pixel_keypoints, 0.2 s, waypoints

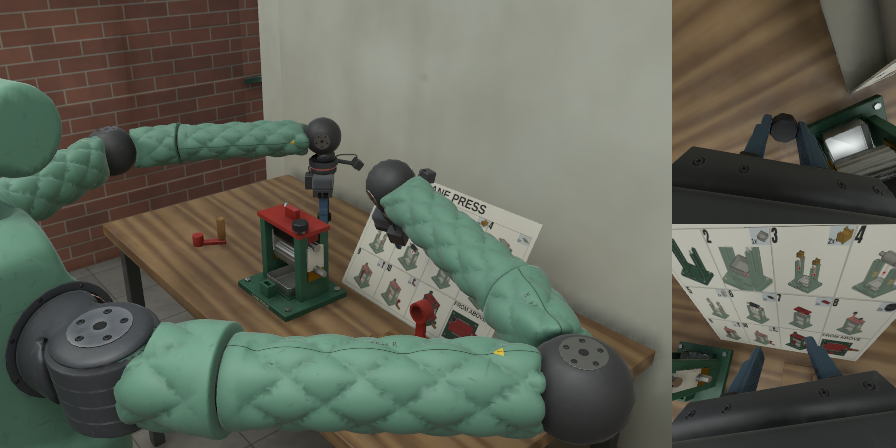R 156 44 1275, 29 53 79, 86 23 -47, 58. L -29 -20 1617, 1 90 43, -5 43 -90, 35. Base. Camera 784, 0 -91 -42

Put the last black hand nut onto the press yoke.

R565482500560525500596539500 L479407480480478490479473471 B500500500
